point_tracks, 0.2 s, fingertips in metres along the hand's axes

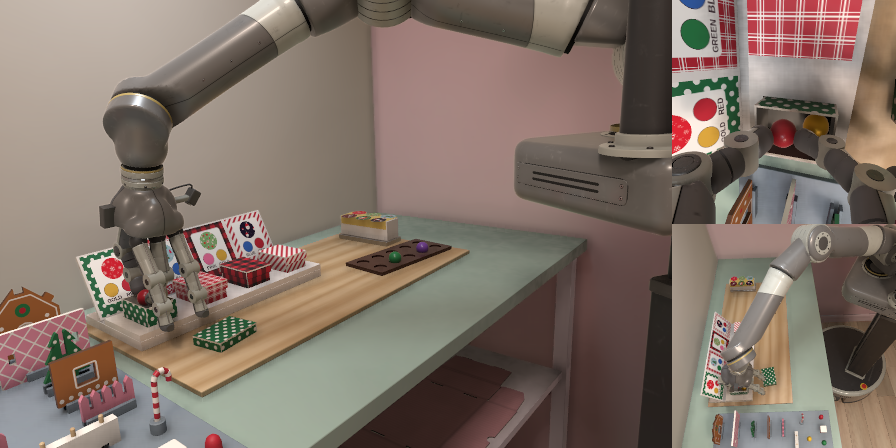R -306 102 863, -11 92 38, 75 33 -58, 17, tips 0 -22 176, 30 108 169, 0 19 178, -30 108 169. Base. Camera 371, -5 -97 -24
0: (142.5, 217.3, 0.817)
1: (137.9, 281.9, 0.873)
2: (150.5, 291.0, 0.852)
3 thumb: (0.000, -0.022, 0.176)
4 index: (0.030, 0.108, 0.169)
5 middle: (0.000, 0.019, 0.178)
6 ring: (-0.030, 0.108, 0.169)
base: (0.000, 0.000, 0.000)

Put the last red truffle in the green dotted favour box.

0: (143.5, 219.9, 0.819)
1: (141.5, 286.1, 0.870)
2: (149.0, 291.6, 0.857)
3 thumb: (0.000, -0.018, 0.175)
5 middle: (0.000, 0.012, 0.176)
